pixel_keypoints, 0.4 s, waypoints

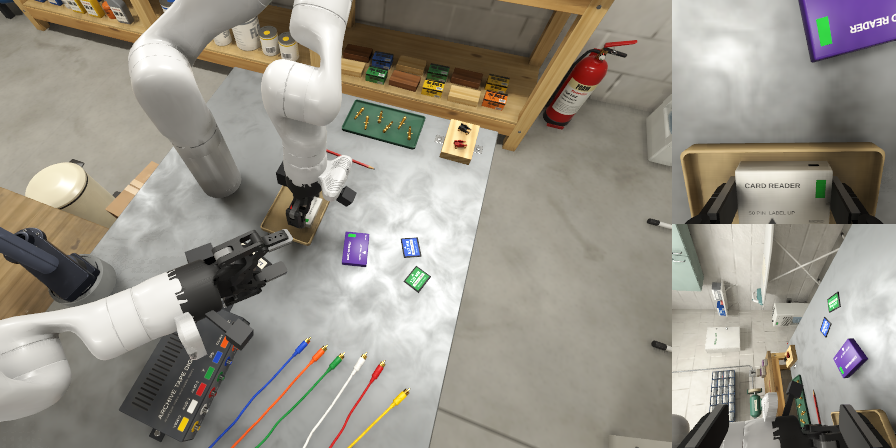R -83 46 505, 83 -34 45, -19 58 79, 85. L -61 -35 724, -5 45 89, -37 82 -43, 69. Camera 647, -3 -47 -88

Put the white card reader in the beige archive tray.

R364597498446516500442569500 L469426501461505497480446506
